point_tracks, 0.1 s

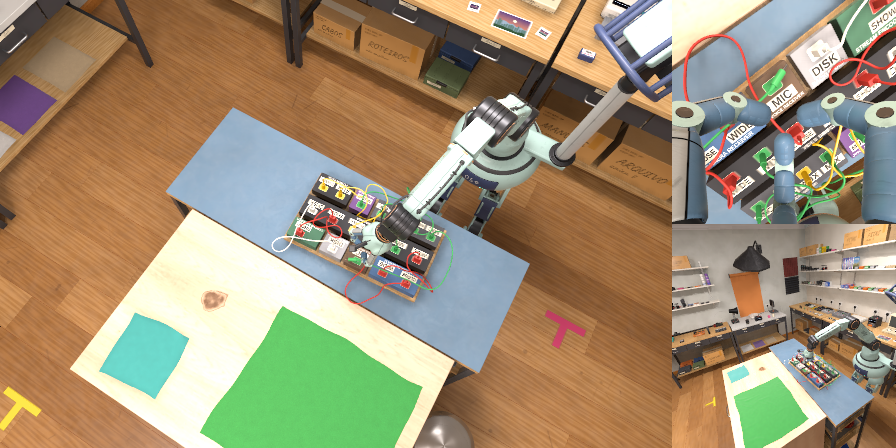R 81 73 1537, -34 31 89, 4 -94 35, 24, tips 0 -20 133, 17 10 132, -17 10 133. Base. Camera 1626, 2 -38 -92
0: (378.8, 235.6, 1.431)
1: (361.9, 254.4, 1.530)
2: (362.2, 240.3, 1.545)
3: (0.000, -0.020, 0.133)
4: (0.017, 0.010, 0.132)
5: (-0.017, 0.010, 0.133)
base: (0.000, 0.000, 0.000)

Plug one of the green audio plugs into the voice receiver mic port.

0: (384.0, 239.2, 1.440)
1: (363.5, 255.8, 1.537)
2: (362.5, 241.5, 1.548)
3: (0.000, -0.021, 0.133)
5: (-0.018, 0.010, 0.133)
